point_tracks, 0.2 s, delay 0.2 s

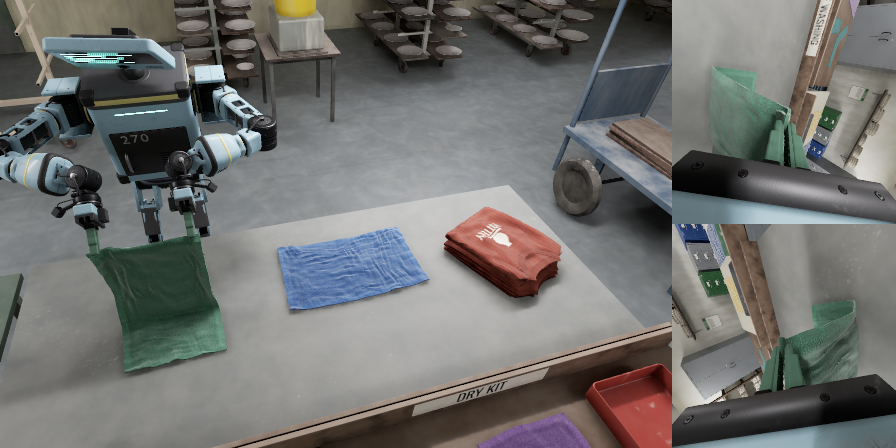R -655 75 1251, 23 96 -16, -21 21 96, 5. L -414 29 1314, 23 96 -16, 20 -21 -96, 4. Base. Camera 2004, 3 -75 -66
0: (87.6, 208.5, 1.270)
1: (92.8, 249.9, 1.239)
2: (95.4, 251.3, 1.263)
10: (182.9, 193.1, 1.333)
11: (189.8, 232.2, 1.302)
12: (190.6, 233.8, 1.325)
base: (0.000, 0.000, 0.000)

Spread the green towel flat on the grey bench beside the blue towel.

0: (93.5, 209.8, 1.324)
1: (99.5, 250.1, 1.301)
2: (101.7, 250.8, 1.324)
10: (185.1, 195.2, 1.387)
11: (192.0, 233.5, 1.366)
12: (192.5, 234.3, 1.385)
